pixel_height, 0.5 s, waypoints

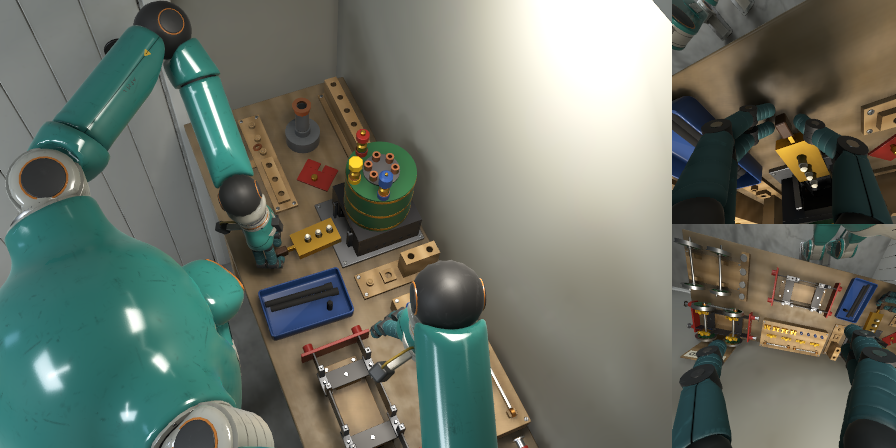R 124 873 273, 1 100 0, -61 1 80, 126, tips 0 -75 146, 12 74 147, -12 74 147. L -96 1257 636, 20 98 5, 7 -7 100, 20, tips 0 19 145, 12 -18 146, -12 -18 147. Base. Camera 1277, 2 87 48, 100 -2 0

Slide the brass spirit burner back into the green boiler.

R419368405i500500500m500500500 L274250018500500500489t500494500i500505501m500505500
